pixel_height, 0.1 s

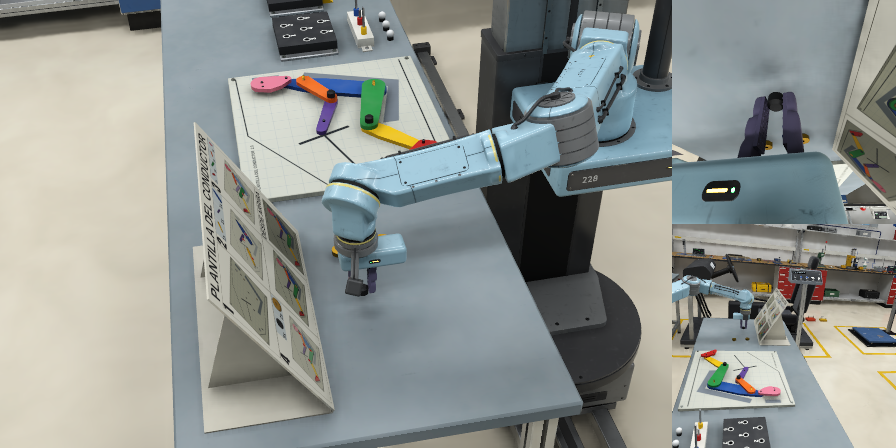R -12 1021 1073, -1 100 -1, -99 -1 -17, 17. Base. Camera 1061, -3 64 77, 100 5 0

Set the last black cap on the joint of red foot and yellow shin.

R362261068500500500483 B500500500
